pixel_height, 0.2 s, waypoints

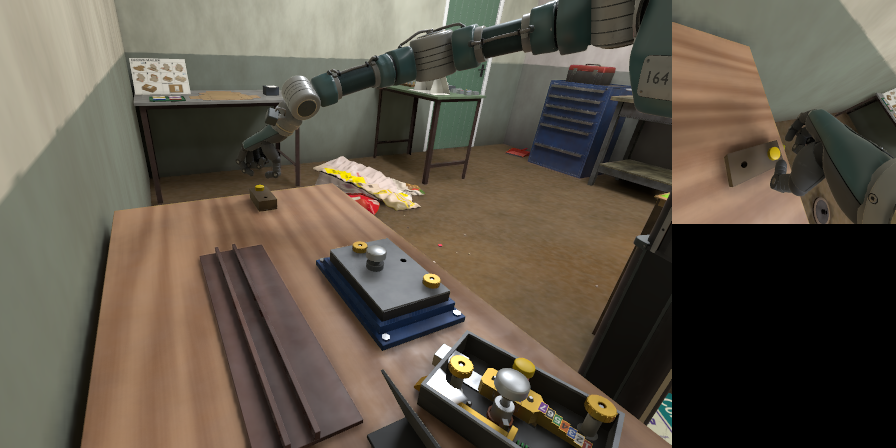R -174 305 846, 0 100 0, -95 0 33, 19, tips 16 23 106, 17 70 108, 6 43 74, -10 40 66, -21 39 59. Base. Camera 361, 2 45 89, 100 -4 0

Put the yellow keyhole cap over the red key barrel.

R259182044500500501500t500500500i500500500m500500500r500500500l501500500 B500500500
